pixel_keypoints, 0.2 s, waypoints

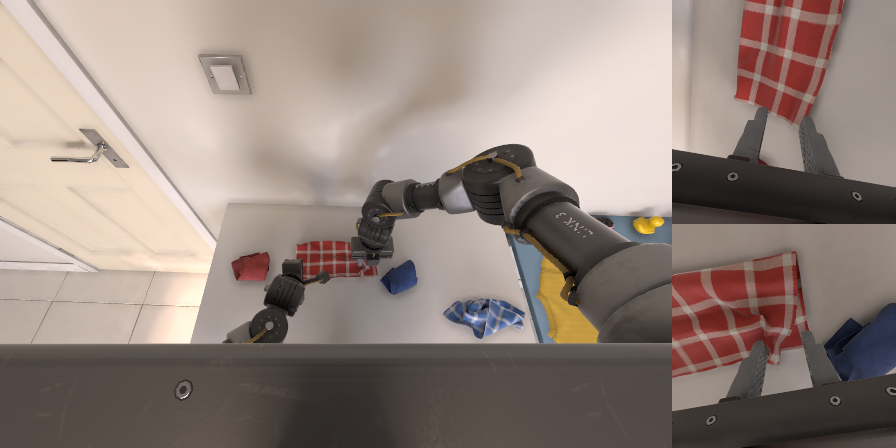R 96 111 873, 0 50 87, 100 -2 1, 38. L -107 140 856, 3 -9 100, 4 100 9, 35. Base. Head 0 60. Camera 1619, 0 -50 -87

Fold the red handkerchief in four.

R538525482523553484543552484 L455583484463583485461556489 B500500500
